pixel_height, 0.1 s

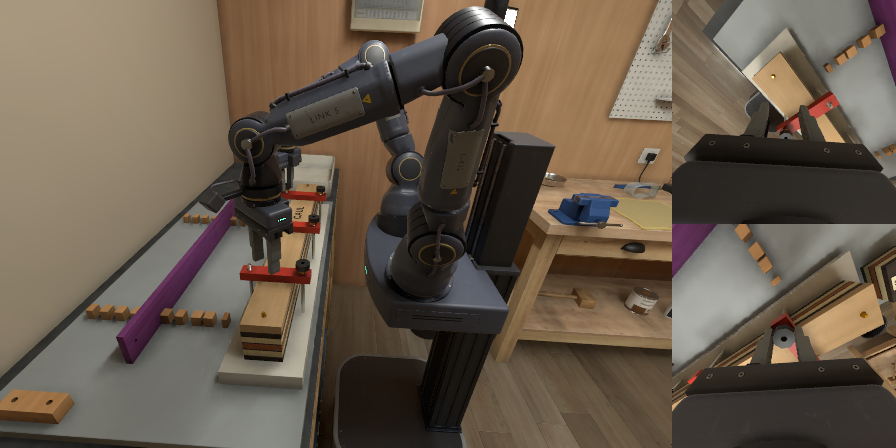R -149 399 1006, 0 100 0, 54 0 84, 30. L -114 340 486, 0 100 0, -69 0 72, 42. Base. Camera 590, 2 47 88, 100 -4 0

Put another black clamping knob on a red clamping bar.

R285186188501500500512 L265259250
